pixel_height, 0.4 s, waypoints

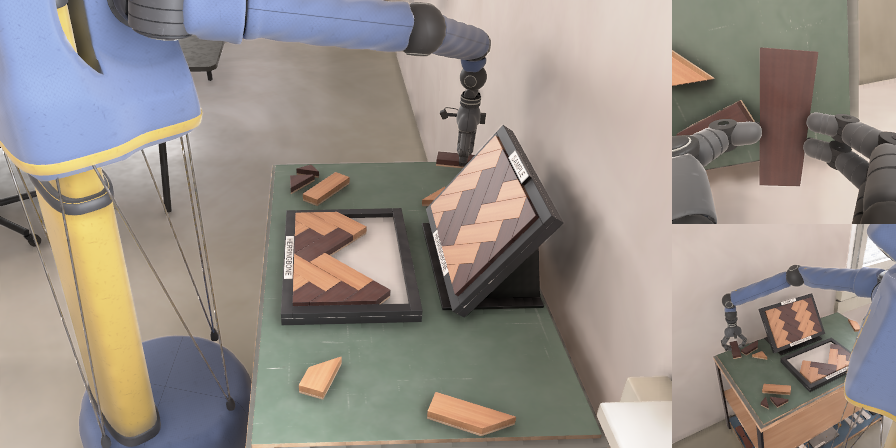R 391 1010 1888, 0 100 1, 22 -1 98, 45, tips 0 -35 159, 15 33 160, -15 33 160. Base. Camera 1094, 0 55 83, 100 0 0

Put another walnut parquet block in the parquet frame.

R445159106499473500485t500507497i500496498m500494498 B500500500
